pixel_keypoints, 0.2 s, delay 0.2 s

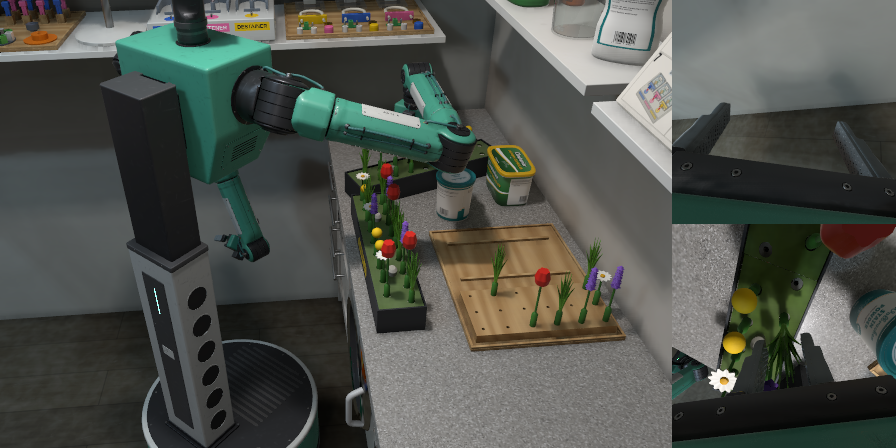R 226 -237 1888, 1 83 55, 81 32 -49, 35. L -375 77 2306, -53 -3 85, 76 43 49, 110. Base. Camera 1939, -2 -83 -56

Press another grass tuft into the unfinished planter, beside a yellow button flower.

R578321499565373500585381498 L409533500410541500380519500 B500500500
